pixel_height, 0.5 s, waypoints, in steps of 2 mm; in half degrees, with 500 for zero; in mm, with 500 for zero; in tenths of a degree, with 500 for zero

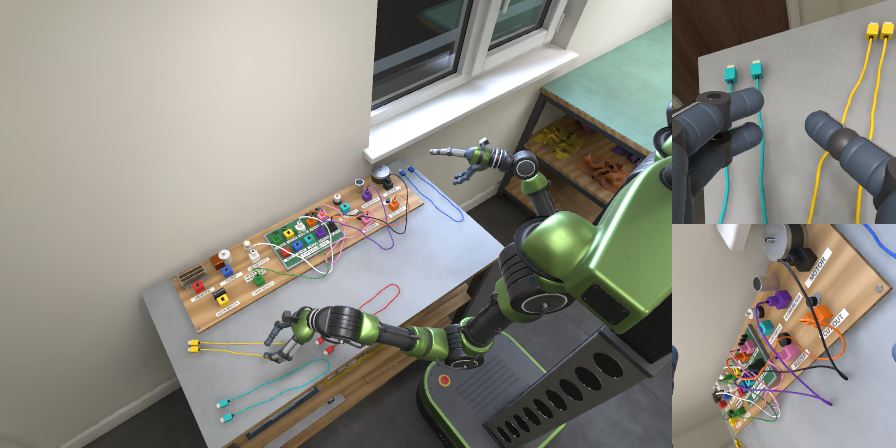R 345 969 974, -69 63 35, 64 76 -10, 126, tips 0 -75 146, 12 74 146, -12 74 146. L -192 1071 406, -79 50 -35, -27 23 94, 25, tips 0 22 145, 12 -21 147, -12 -20 146. Base. Camera 1995, -1 79 61, 100 2 0

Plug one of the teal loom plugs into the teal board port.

R445165513t500500500i500500500m500500500 L268358462496498507499t500500500i500500500m500500501 B500500500
